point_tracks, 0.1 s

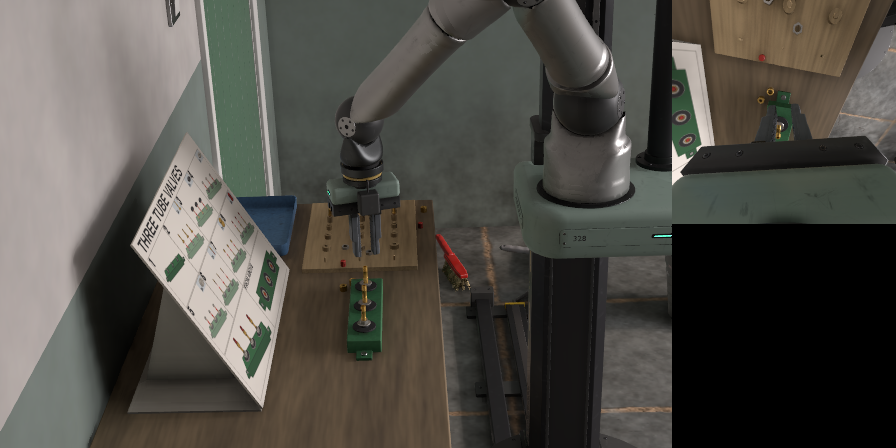R 50 38 1854, 6 91 42, 97 -14 17, 20. Base. Camera 893, -6 -90 -42
0: (361.6, 179.3, 1.804)
1: (353.4, 247.9, 1.851)
2: (376.6, 244.4, 1.858)
base: (0.000, 0.000, 0.000)

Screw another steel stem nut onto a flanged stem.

0: (363.0, 173.9, 1.856)
1: (357.3, 242.7, 1.895)
2: (375.4, 235.6, 1.917)
